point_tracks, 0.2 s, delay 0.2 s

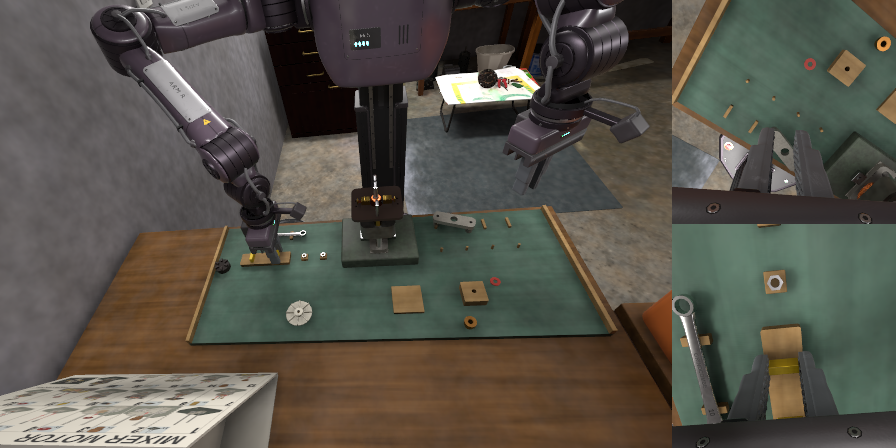R -140 69 759, 12 67 73, -4 74 -67, 23. L 319 -68 541, 12 66 74, -87 43 -24, 16. Base. Camera 623, -13 -66 -74
0: (260.1, 217.9, 0.671)
1: (276.6, 245.4, 0.773)
2: (273.6, 260.1, 0.745)
10: (552.4, 117.3, 0.452)
11: (517.7, 186.5, 0.537)
12: (533.3, 178.1, 0.545)
base: (0.000, 0.000, 0.000)

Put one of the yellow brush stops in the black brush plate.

0: (264.3, 201.4, 0.640)
1: (280.7, 233.2, 0.741)
2: (278.1, 246.3, 0.715)
10: (552.2, 117.4, 0.452)
11: (517.4, 186.6, 0.537)
12: (533.1, 178.1, 0.545)
